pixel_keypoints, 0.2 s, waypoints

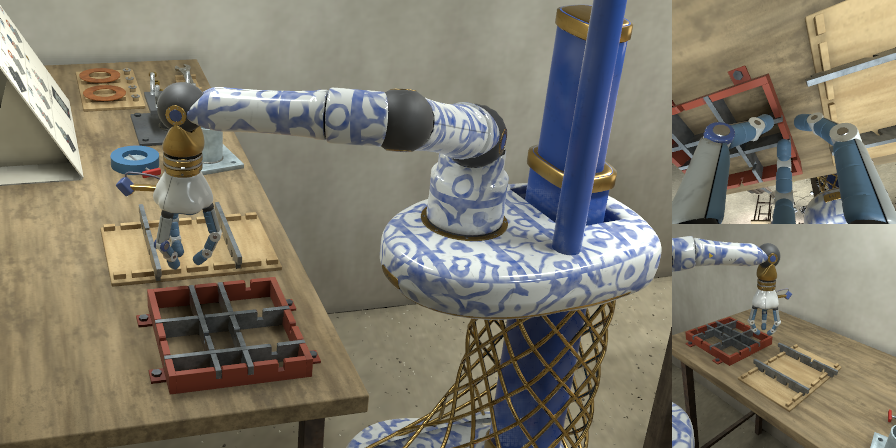R -243 49 1702, -6 89 46, 52 -36 77, 28, tips 0 -22 146, 19 11 147, -19 11 147. Base. Camera 1780, 5 -88 -46

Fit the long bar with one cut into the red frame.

R336425524324532525350517523i499500500m500500500 B500501500
